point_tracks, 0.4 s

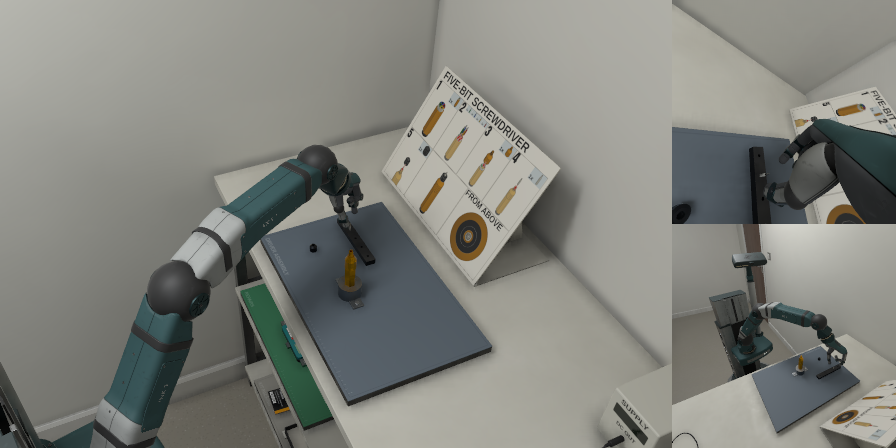R 31 -19 1509, 18 78 60, 38 -61 69, 20, tips 15 23 124, 15 71 125, 6 44 74. Camera 1068, 1 -74 -67
0: (339.7, 168.1, 1.438)
1: (345.9, 219.9, 1.496)
2: (352.6, 208.7, 1.523)
3: (0.015, 0.023, 0.124)
4: (0.015, 0.071, 0.125)
5: (0.006, 0.044, 0.074)

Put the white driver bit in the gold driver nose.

0: (338.5, 169.6, 1.441)
1: (345.6, 221.1, 1.499)
2: (352.1, 209.8, 1.526)
3: (0.016, 0.022, 0.124)
5: (0.006, 0.043, 0.075)
